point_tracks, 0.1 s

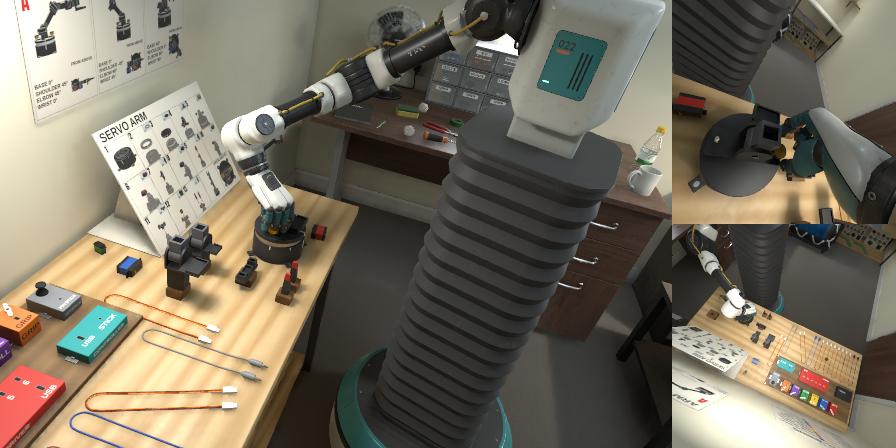R -142 7 1153, -17 82 54, 81 43 -40, 7, tips 0 32 124, 31 62 126, 7 45 69, -10 41 62, -21 41 56. Base. Camera 758, 17 -82 -55
0: (278.9, 180.9, 1.088)
1: (268.9, 223.7, 1.159)
2: (277.8, 228.7, 1.148)
3: (0.000, 0.032, 0.124)
4: (0.031, 0.062, 0.126)
5: (0.007, 0.045, 0.069)
6: (-0.010, 0.041, 0.062)
7: (-0.021, 0.041, 0.056)
base: (0.000, 0.000, 0.000)

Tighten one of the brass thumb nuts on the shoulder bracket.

0: (278.9, 180.7, 1.090)
1: (270.1, 224.0, 1.159)
2: (276.7, 227.7, 1.151)
3: (0.009, 0.044, 0.123)
4: (0.024, 0.048, 0.123)
6: (-0.010, 0.041, 0.061)
